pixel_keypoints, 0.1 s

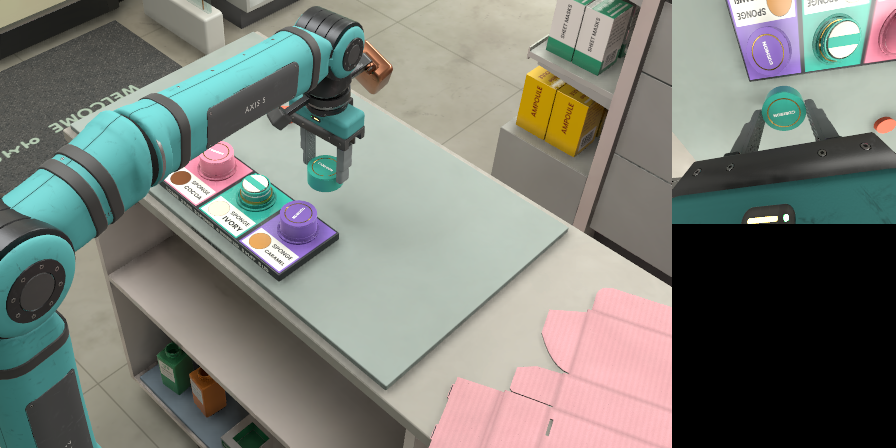R -16 -92 1346, -2 70 71, -77 -47 44, 57. Base. Camera 1014, 2 -70 -72

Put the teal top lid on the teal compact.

R441313504460419505426390503 B500500500
